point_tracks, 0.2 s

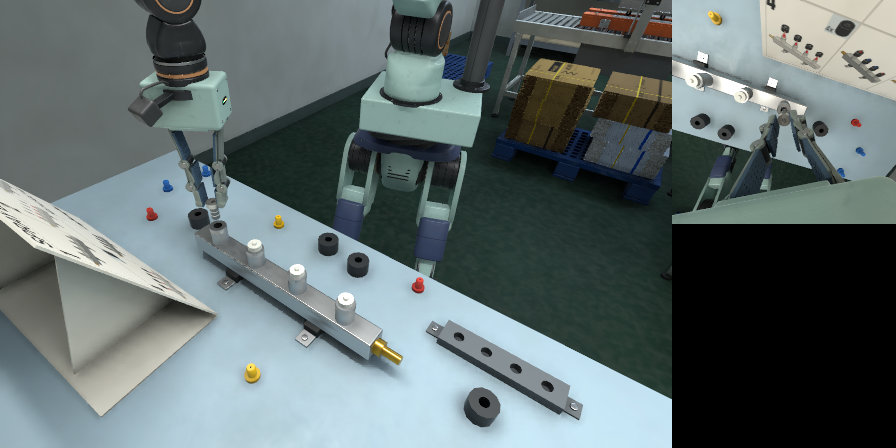R -201 -50 594, -3 78 63, -100 -4 1, 20. Base. Camera 496, 3 -77 -63
0: (193.2, 120.8, 0.518)
1: (221.9, 192.5, 0.594)
2: (196.8, 191.5, 0.594)
base: (0.000, 0.000, 0.000)

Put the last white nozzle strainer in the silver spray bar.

0: (194.3, 125.5, 0.523)
1: (216.3, 195.8, 0.598)
2: (204.0, 195.3, 0.598)
